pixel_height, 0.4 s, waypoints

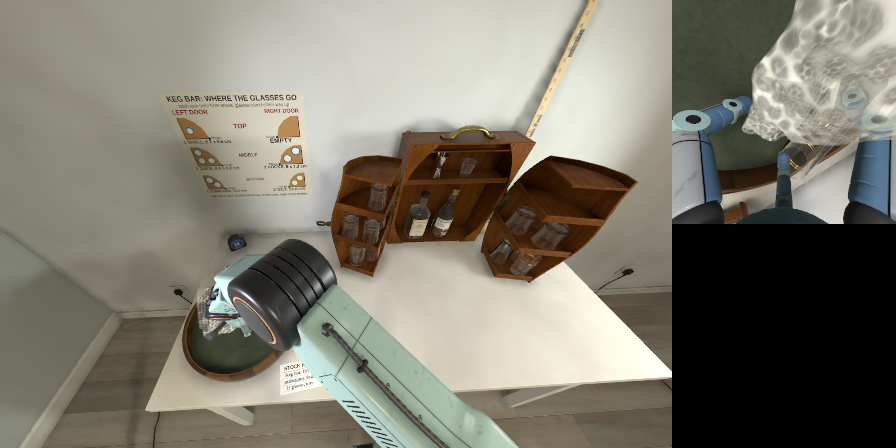R -303 741 355, -14 93 34, -35 -37 86, 100, tips 0 -48 146, 54 32 146, -55 31 146. Base. Head -3 43. Camera 784, 0 68 73, 100 0 0

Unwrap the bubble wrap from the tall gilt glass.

R245312043501500500512t500483501i500500500m500500500 B500500500
